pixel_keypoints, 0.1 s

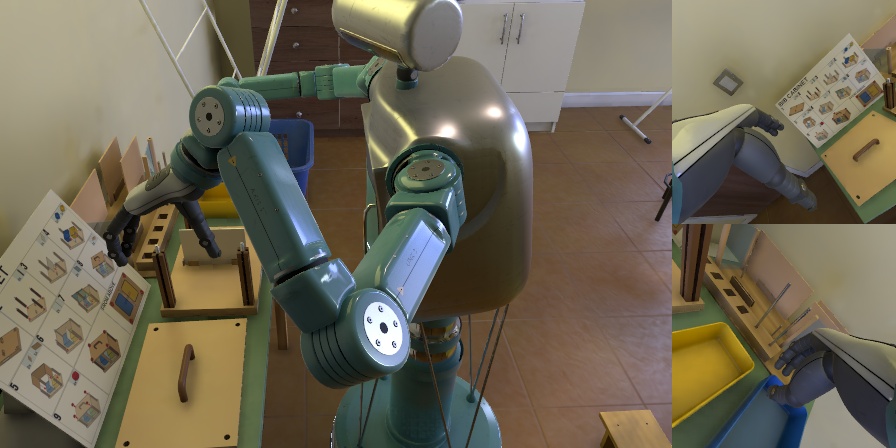R -377 -162 1580, 1 83 55, -95 18 -26, 26, tips 15 27 125, 24 67 125, 6 67 126. L -221 36 752, 0 82 57, 100 -2 3, 96, tips 15 12 123, 21 -106 124, 4 -106 125. Base. Camera 1597, -1 -82 -57

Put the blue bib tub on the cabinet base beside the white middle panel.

R353350518368407517349409519t500500500i500500500m500500500 L316421500 B500500500
